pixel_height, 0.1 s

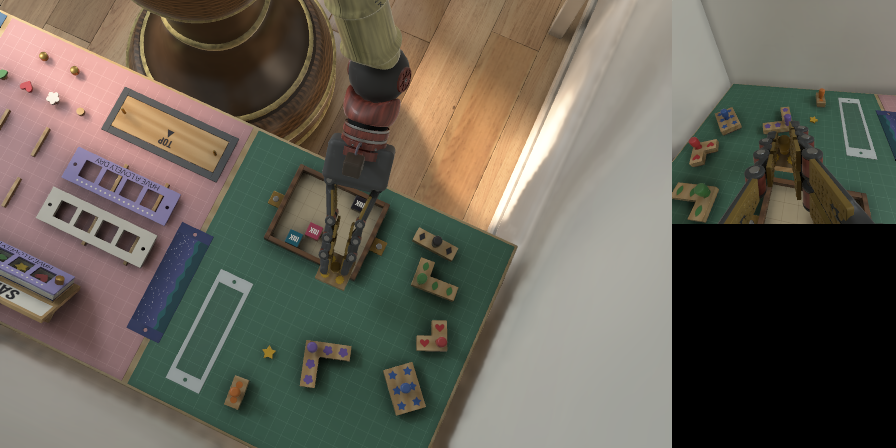R 11 1181 213, -20 53 -83, -97 0 24, 14. Base. Camera 1310, 1 98 22, 100 -1 0

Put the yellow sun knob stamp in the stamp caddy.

R344238117500502501486 B500500500
